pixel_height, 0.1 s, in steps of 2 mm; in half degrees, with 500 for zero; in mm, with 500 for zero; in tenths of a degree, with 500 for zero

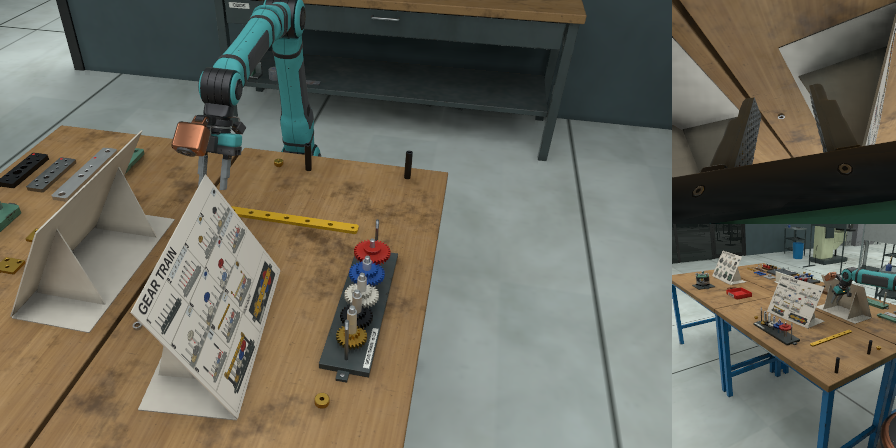R -291 783 1205, -12 90 -43, 96 0 -27, 44. Base. Camera 1818, 0 60 80, 100 0 0

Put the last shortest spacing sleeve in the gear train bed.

R185204507492500502500 B500500500
